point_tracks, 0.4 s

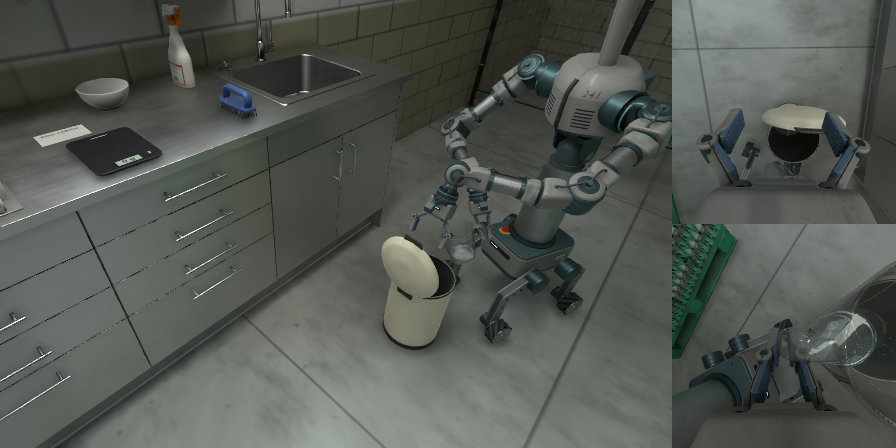R 547 42 1388, 23 97 10, -96 20 20, 9. L 274 46 1158, -32 87 39, -70 -49 52, 96. Base. Camera 1441, 5 -77 -63
0: (478.5, 202.5, 1.377)
1: (488.9, 233.7, 1.385)
2: (480.6, 235.3, 1.391)
10: (441.8, 203.2, 1.111)
11: (409.8, 228.7, 1.188)
12: (441.1, 248.1, 1.127)
base: (0.000, 0.000, 0.000)

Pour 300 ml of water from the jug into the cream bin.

0: (472.0, 179.8, 1.331)
1: (479.4, 213.0, 1.342)
2: (473.5, 213.9, 1.345)
10: (441.8, 203.2, 1.111)
11: (409.9, 228.7, 1.188)
12: (441.2, 248.0, 1.127)
